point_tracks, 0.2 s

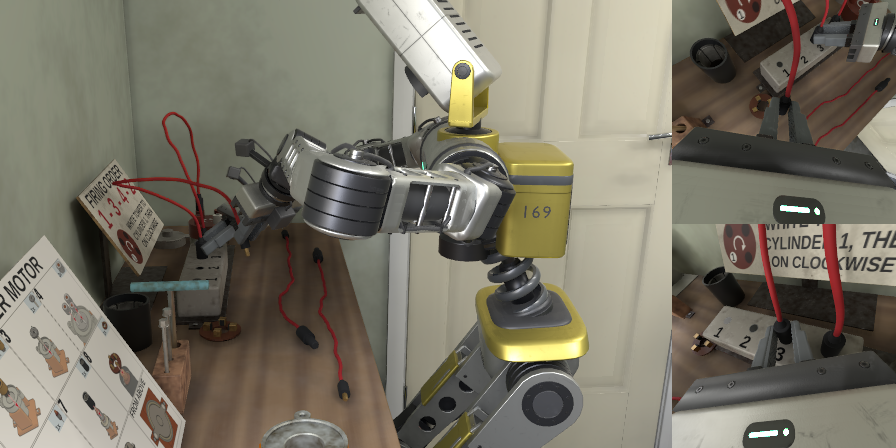R -259 43 1432, -72 60 -35, -57 -24 78, 21. L -149 17 1208, -47 57 67, 71 -21 68, 14. Base. Camera 1351, 0 -96 -29
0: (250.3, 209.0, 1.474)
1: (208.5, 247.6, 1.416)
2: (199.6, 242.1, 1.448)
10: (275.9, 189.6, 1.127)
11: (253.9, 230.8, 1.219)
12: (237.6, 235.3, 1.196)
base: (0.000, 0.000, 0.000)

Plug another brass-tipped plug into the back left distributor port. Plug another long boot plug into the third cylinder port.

0: (249.8, 212.4, 1.475)
1: (206.1, 250.2, 1.427)
2: (201.8, 247.5, 1.442)
10: (276.3, 189.8, 1.127)
11: (250.9, 231.8, 1.214)
12: (241.4, 234.4, 1.201)
